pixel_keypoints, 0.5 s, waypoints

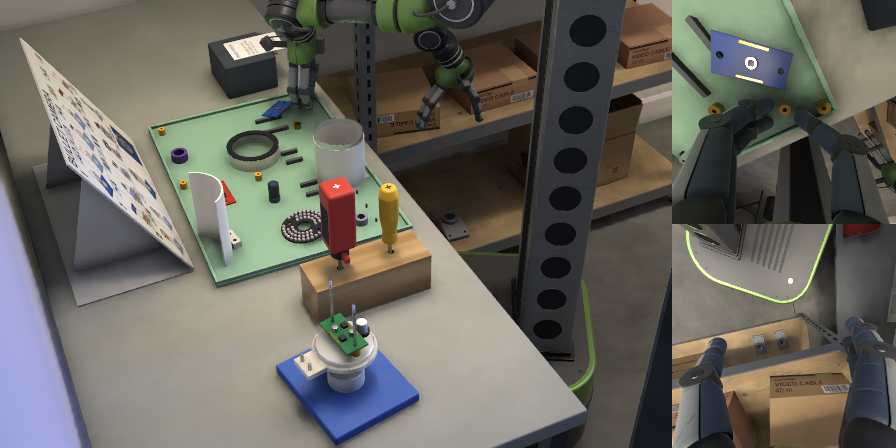R 269 -247 2254, -3 86 51, -95 13 -27, 126, tips 0 -75 146, 12 74 147, -12 74 147. L -59 -254 1917, 4 81 59, 28 -58 77, 22, tips 0 20 145, 12 -19 147, -12 -19 147. Base. Camera 1902, -4 -77 -63

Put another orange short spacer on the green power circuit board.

R617271500i500500500m500500500 L466230501472306499468317503t500496500i500504500m500505500 B500500500
